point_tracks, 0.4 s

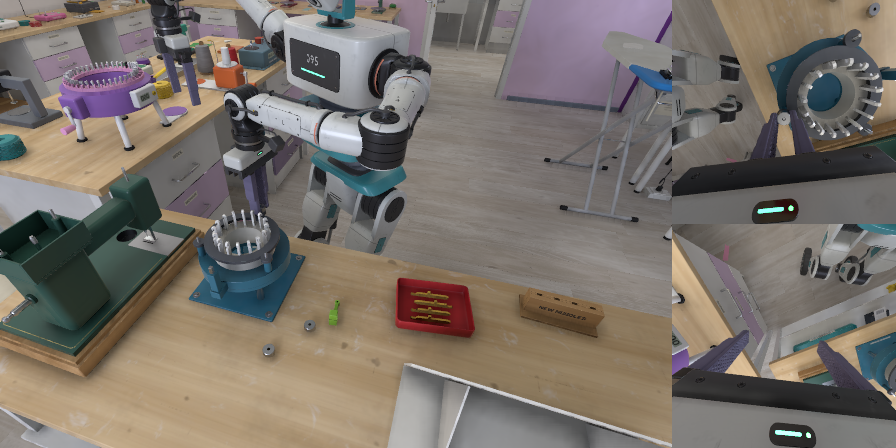R -453 -391 1056, -1 77 64, 66 49 -57, 128. L -190 -45 868, -2 77 64, -47 56 -68, 22. Base. Camera 685, 2 -77 -64
0: (173.7, 50.2, 0.980)
1: (175.0, 86.8, 1.099)
2: (195.5, 100.3, 1.014)
10: (252.0, 162.2, 0.791)
11: (253.2, 209.3, 0.853)
12: (263.7, 200.3, 0.882)
base: (0.000, 0.000, 0.000)

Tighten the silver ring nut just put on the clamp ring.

0: (173.9, 50.2, 0.980)
1: (175.1, 86.9, 1.099)
2: (195.7, 100.4, 1.014)
10: (252.1, 162.1, 0.790)
11: (254.6, 205.3, 0.864)
12: (262.9, 204.0, 0.869)
